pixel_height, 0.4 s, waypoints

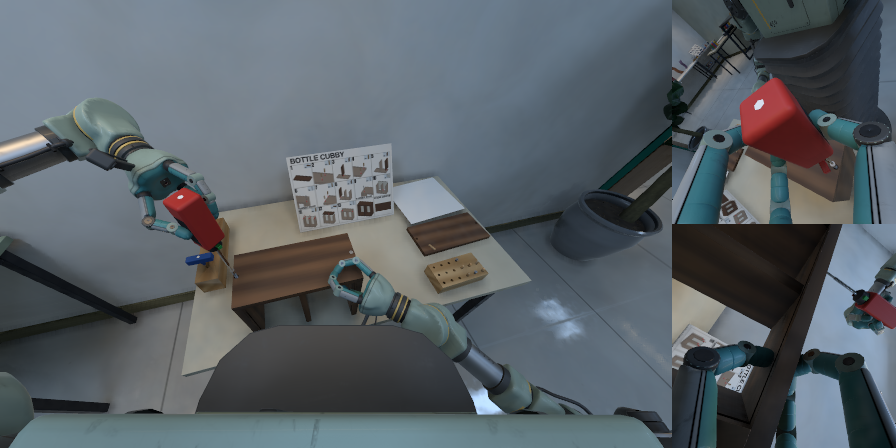R -9 484 265, -87 0 50, 0 -100 0, 10, tips 0 -19 133, 5 8 131, -7 8 130. L -228 286 264, 75 42 -51, -58 7 -81, 33, tips 0 37 147, 12 -15 143, -10 -13 142. Base. Head 0 49. Camera 729, 0 75 66, 100 0 0

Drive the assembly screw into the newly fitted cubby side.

R331272244500500500502t500525479i483478477m522483474 L205218439500500500485t500454474i488532483m503530489 B500500500
